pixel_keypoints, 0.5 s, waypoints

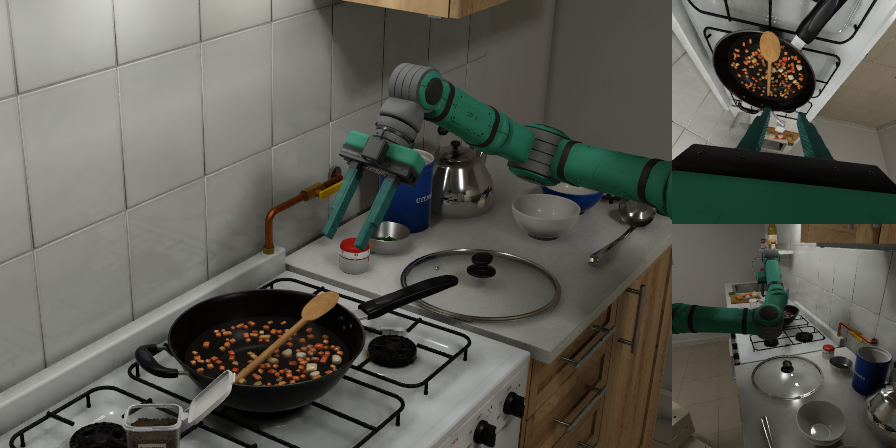R 16 19 1732, -42 89 -16, 83 31 -47, 50. Camera 983, 2 -92 -40

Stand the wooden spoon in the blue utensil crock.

R499482526454570530486588527
